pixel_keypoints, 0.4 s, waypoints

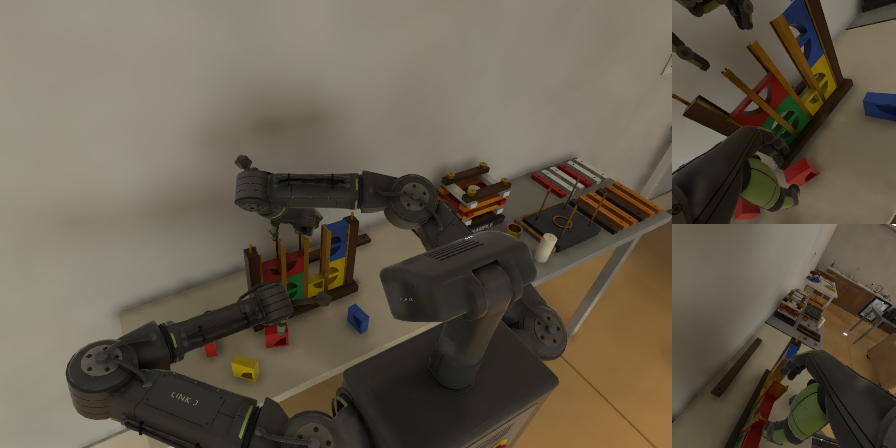R -101 15 1038, -16 61 78, 87 -29 40, 70, tips 15 4 125, 24 89 126, 6 89 126, -10 40 66, -21 39 60. L -132 226 1043, -4 75 66, 19 65 -73, 41, tips 16 -21 124, 24 -83 126, 6 -72 125, -10 -40 66, -22 -39 60. Base. Camera 1736, 5 -75 -66

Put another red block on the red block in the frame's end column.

R460457500437518499474498502t500500500i500500500m500500500r500500500l500500500 L438594527441657529439631521t500497499i499511499m500502499r500500499l501500499 B500500500
